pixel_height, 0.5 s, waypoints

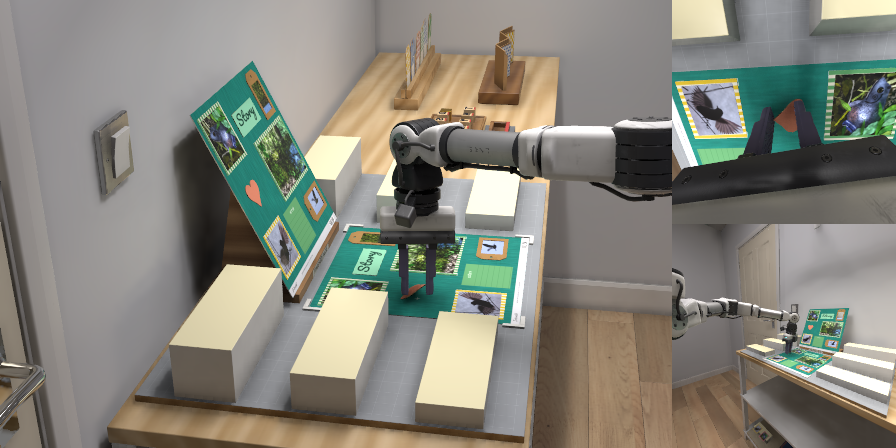R 103 710 1350, -1 99 -16, -100 0 5, 26. Base. Camera 746, -1 41 91, 100 3 0

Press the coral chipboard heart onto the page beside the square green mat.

R417286035501481499500
